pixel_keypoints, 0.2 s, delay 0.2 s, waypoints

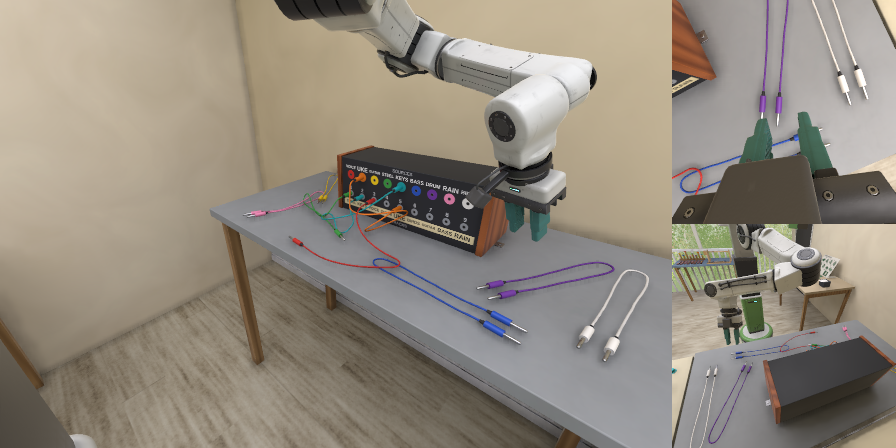R 344 6 551, 40 70 59, 49 38 -79, 30. Base. Camera 1289, -3 -89 -45

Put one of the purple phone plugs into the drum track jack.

R684433521685507495705527486 B500500500
